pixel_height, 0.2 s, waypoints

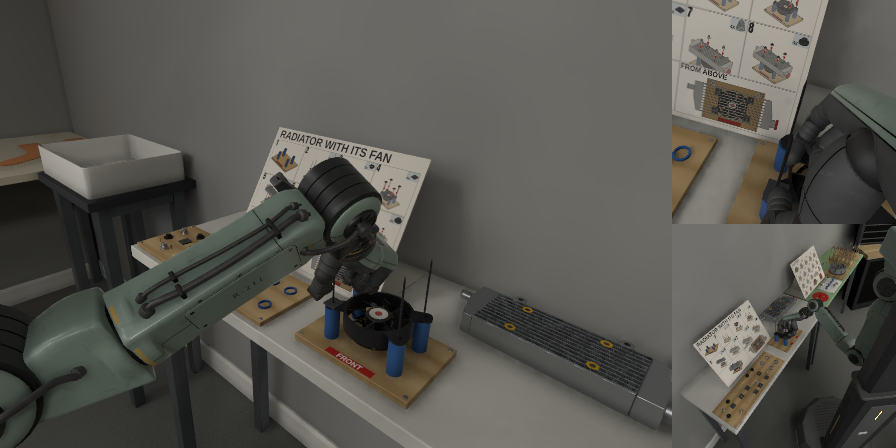R 13 353 570, -31 91 27, 72 4 70, 15, tips 22 33 129, 23 80 131, 8 53 79, -13 50 70. Base. Camera 445, 1 39 92, 100 -4 0

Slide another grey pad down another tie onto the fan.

R334261139500500500499t500500500i500499500m500499506r500499507 B500500500
